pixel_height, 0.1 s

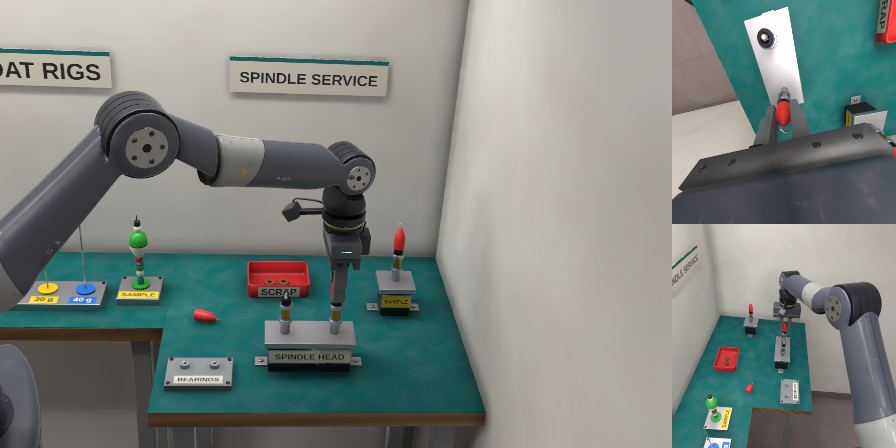R 46 772 1195, -1 100 -1, -12 1 99, 19. Base. Camera 921, 3 48 88, 100 -6 0

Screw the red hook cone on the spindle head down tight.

R337290149499551500481 B500500500
